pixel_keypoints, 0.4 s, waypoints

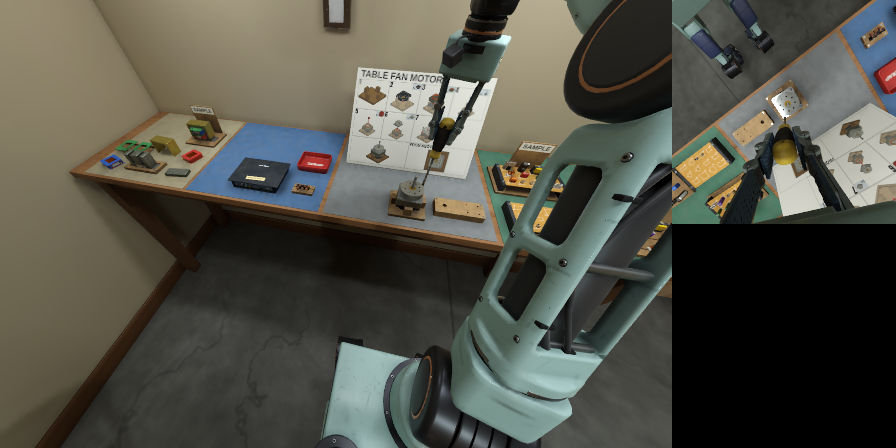R 257 -219 547, 0 63 78, -83 -43 35, 31. Base. Camera 522, 0 -63 -78

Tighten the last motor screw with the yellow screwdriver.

R627279504607367508604359498 B500500500
